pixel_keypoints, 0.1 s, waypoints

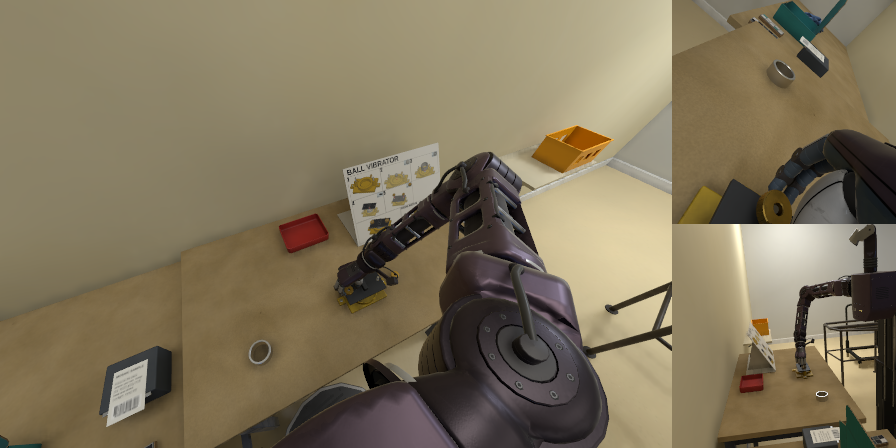R 39 203 690, -1 66 75, -96 21 -19, 21, tips 13 21 104, 20 55 105, 6 55 105, -8 34 49, -18 33 44. Base. Head -34 49. Camera 716, 0 -66 -75

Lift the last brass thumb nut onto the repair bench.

R514568498516594497507598500t501513497i499494498m500494498r500500500l500500499 B500500500 E501500
